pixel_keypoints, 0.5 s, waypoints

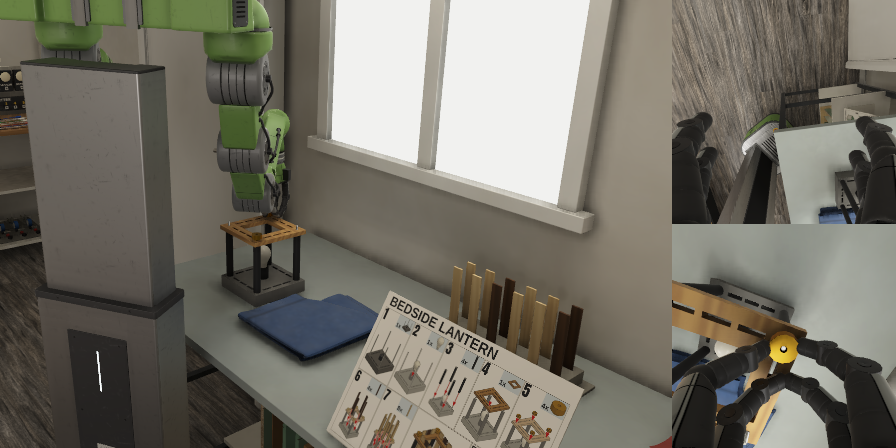R -180 -35 1902, -3 94 34, 45 -29 84, 20, tips 17 -18 146, 18 18 146, -18 5 145, -18 -4 145. L -685 -217 1946, -3 94 34, 85 -15 50, 126, tips 18 74 147, 18 -74 147, -18 -74 147, -18 74 147. Base. Camera 826, 4 -94 -34

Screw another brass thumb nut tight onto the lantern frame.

R436421498434482501439480494t501526487i497462478m500466476r500535475 L265329500294386500243393500 B500500500
